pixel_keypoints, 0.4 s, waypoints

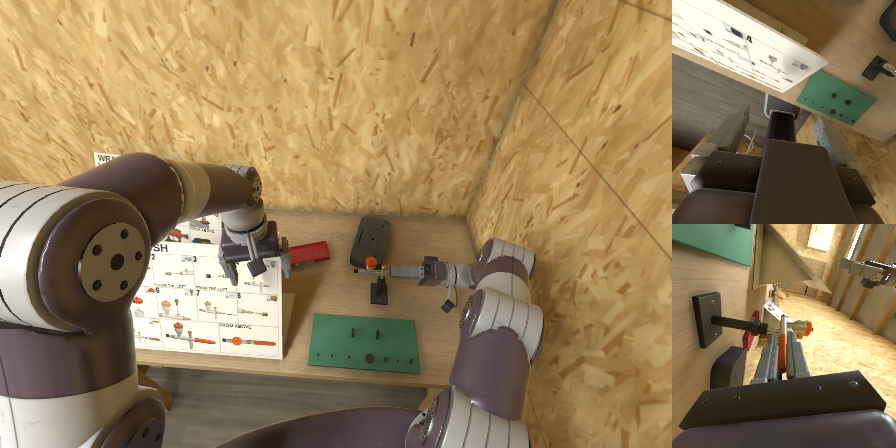R 160 130 846, -100 -5 5, -3 -38 -93, 12. L -151 99 628, 0 70 72, 99 -12 12, 94. Base. Camera 812, 0 -69 -72

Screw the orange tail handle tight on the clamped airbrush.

R602575503557577490557565517 L413512499453566500396578500 B500500500
